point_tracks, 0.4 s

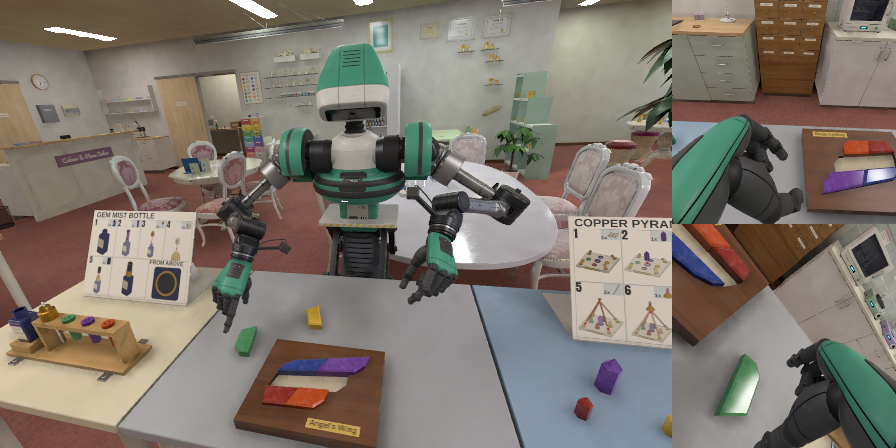R -255 229 778, -16 90 41, -14 39 -91, 66, tips 15 -8 124, 14 102 125, 6 44 74, -10 40 66, -22 40 59. L 153 141 638, -55 80 26, -11 -37 92, 23, tips 15 -21 124, 15 -73 125, 7 -44 74, -10 -40 66, -21 -39 60. Base. Camera 579, -7 -92 -38
0: (237.0, 273.5, 0.729)
1: (242.7, 301.8, 0.817)
2: (227.9, 323.8, 0.739)
3: (0.015, -0.008, 0.124)
4: (0.014, 0.102, 0.125)
5: (0.006, 0.044, 0.074)
6: (-0.010, 0.040, 0.066)
7: (-0.022, 0.040, 0.059)
10: (443.9, 245.3, 0.607)
11: (404.3, 284.1, 0.657)
12: (411.1, 295.8, 0.618)
13: (0.015, -0.021, 0.124)
14: (0.015, -0.073, 0.125)
15: (0.007, -0.044, 0.074)
16: (-0.010, -0.040, 0.066)
17: (-0.021, -0.039, 0.060)
base: (0.000, 0.000, 0.000)

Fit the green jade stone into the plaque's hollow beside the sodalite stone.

0: (255.6, 287.0, 0.734)
1: (245.2, 312.1, 0.815)
2: (235.8, 335.2, 0.736)
4: (0.015, 0.101, 0.125)
6: (-0.010, 0.040, 0.065)
7: (-0.021, 0.040, 0.059)
10: (465.8, 234.7, 0.606)
11: (424.4, 274.7, 0.655)
12: (433.0, 285.8, 0.615)
13: (0.015, -0.020, 0.124)
15: (0.006, -0.044, 0.075)
